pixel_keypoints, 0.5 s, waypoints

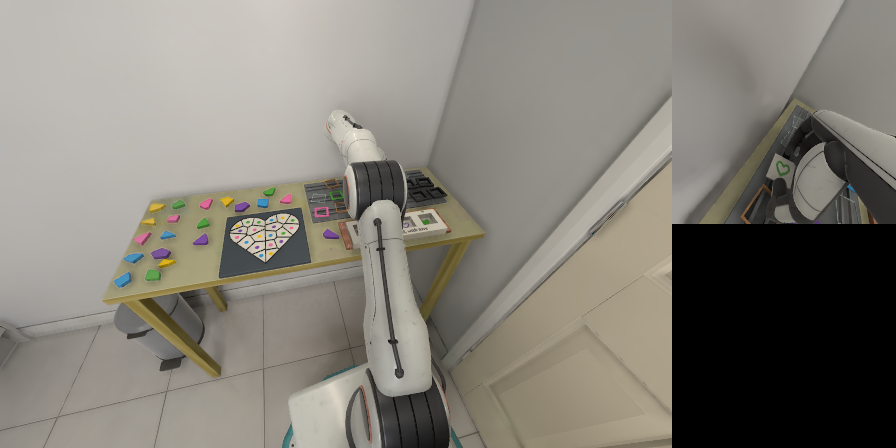R 120 -192 1023, -5 60 80, 95 -22 22, 28, tips 24 32 155, 24 101 156, 9 62 105, -14 57 93, -30 55 84. Base. Camera 603, 0 -72 -70

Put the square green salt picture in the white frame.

R533398510522435508534431511t500501500i500501501m500500500r500501499l501500499 B500500500
